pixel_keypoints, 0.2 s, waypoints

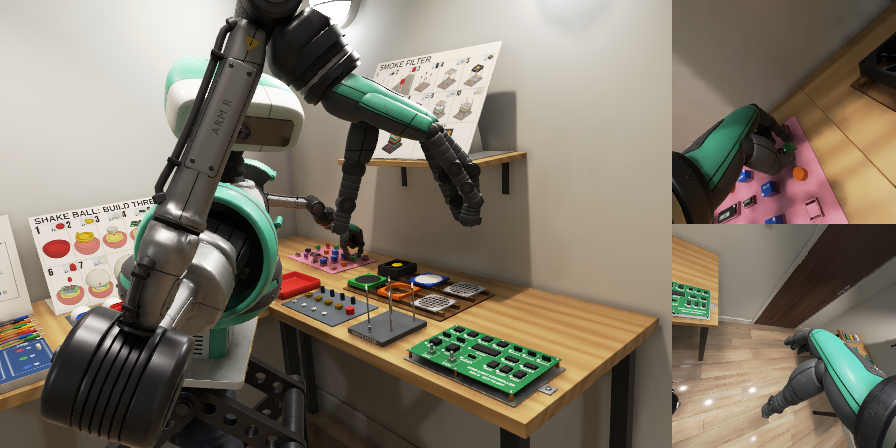R 63 -7 481, 9 97 21, 99 -10 4, 96, tips 15 -12 123, 21 106 124, 4 106 125, -13 107 122, -28 104 102. L 59 102 1633, 16 95 26, -83 28 -49, 9, tips 15 -30 124, 15 -63 126, 6 -43 74, -10 -40 66, -21 -39 60. Base. Camera 486, -9 -97 -21

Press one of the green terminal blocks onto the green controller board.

R556294500 L511493500515547501520545498t500496500i501505500m500500501r500500500l500500500 B500500500
